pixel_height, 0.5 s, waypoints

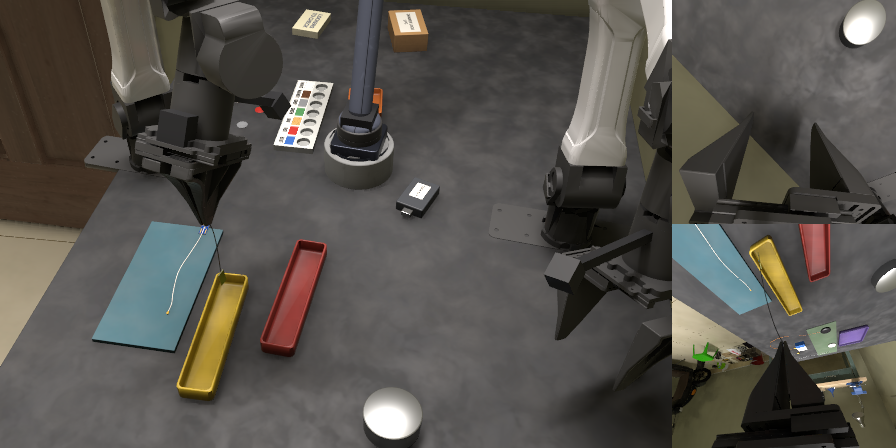R -136 517 554, -20 87 -45, 92 1 -39, 2. L 234 559 407, -11 96 -27, -43 20 88, 75. Camera 688, 0 69 72, 100 0 0

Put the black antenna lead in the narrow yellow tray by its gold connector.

R196334072495500501498 L590353129
